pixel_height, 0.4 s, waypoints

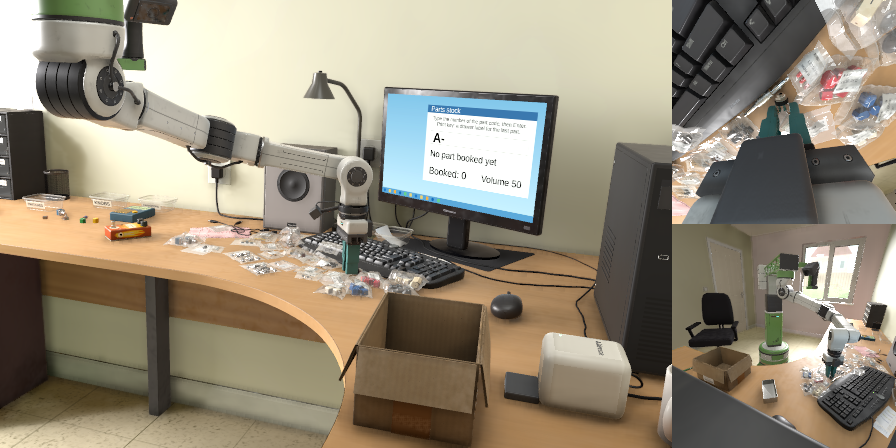R 52 428 1366, 0 100 0, 25 0 -97, 18. Camera 448, 1 23 97, 100 -4 0

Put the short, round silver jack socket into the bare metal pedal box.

R349264025500499500494
